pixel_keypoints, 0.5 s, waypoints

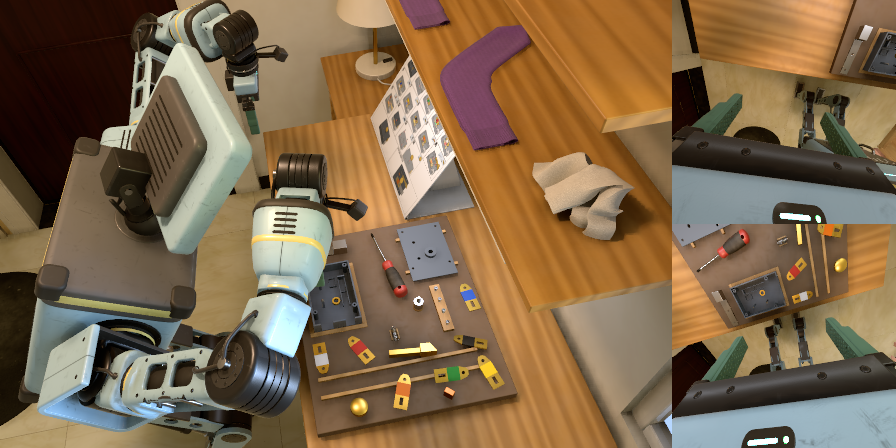R -37 55 1022, 7 63 78, 10 77 -63, 110. L -190 -262 1294, 7 63 78, 10 77 -63, 110. Base. Camera 1152, -7 -63 -78

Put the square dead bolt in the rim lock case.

R472481500 L408268500 B546562511
